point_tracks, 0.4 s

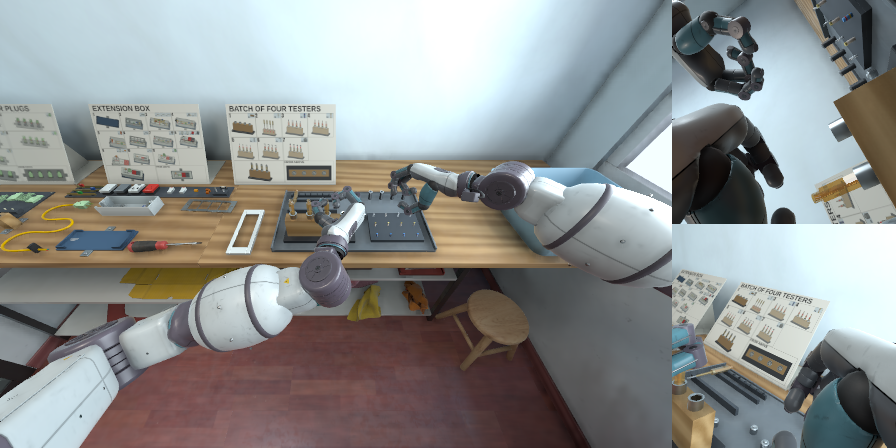R 170 -67 636, -52 50 69, -39 -86 32, 10, tips 24 37 133, 26 80 135, 8 54 93. L -18 -76 593, -47 -65 60, -88 42 -23, 11, tips 24 -36 133, 26 -81 135, 9 -54 92. Base. Head 0 45. Camera 545, 0 -71 -71
0: (429.5, 171.9, 0.552)
1: (397.5, 203.9, 0.631)
2: (392.5, 195.2, 0.640)
3: (0.024, 0.037, 0.133)
4: (0.026, 0.080, 0.135)
5: (0.008, 0.054, 0.093)
10: (351.3, 223.9, 0.521)
11: (322.9, 196.6, 0.590)
12: (333.3, 192.0, 0.597)
13: (0.024, -0.036, 0.133)
14: (0.026, -0.081, 0.135)
15: (0.009, -0.054, 0.092)
base: (0.000, 0.000, 0.000)
head: (0.000, 0.786)

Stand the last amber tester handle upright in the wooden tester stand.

0: (429.3, 172.0, 0.553)
1: (397.4, 204.0, 0.631)
2: (392.4, 195.3, 0.641)
5: (0.008, 0.054, 0.092)
10: (334.7, 191.5, 0.505)
11: (313.0, 180.4, 0.602)
12: (323.8, 177.6, 0.610)
13: (0.024, -0.036, 0.134)
15: (0.009, -0.054, 0.093)
